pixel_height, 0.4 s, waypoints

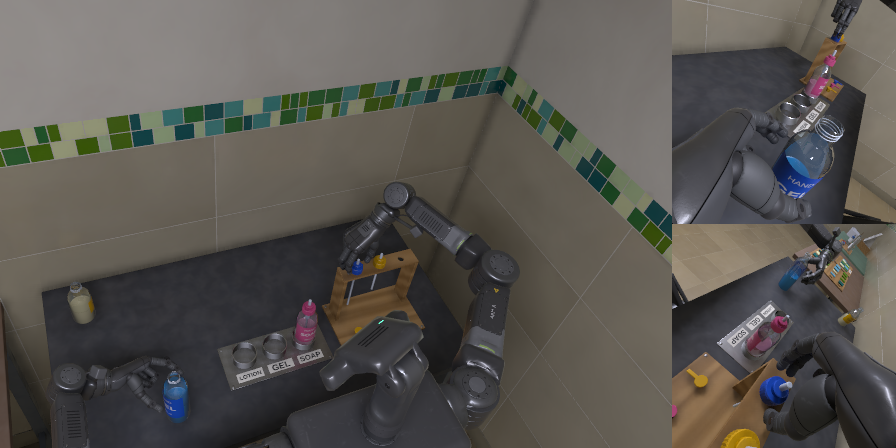R 216 1158 987, 0 100 0, -83 0 -56, 48, tips 15 15 124, 24 79 126, 6 78 125, -10 40 66, -21 39 59. L -224 1276 653, 81 53 -24, -28 0 -96, 80, tips 15 1 124, 24 -94 126, 6 -94 125, -10 -40 66, -21 -39 59. Base. Camera 1382, 10 71 69, 99 -13 0

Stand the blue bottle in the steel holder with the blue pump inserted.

R356266209500500500500t500500500i500500500m500500500r500500500l500500500 L175393096501499499499t500500500i500500500m500500500r500500500l500500499 B500500500
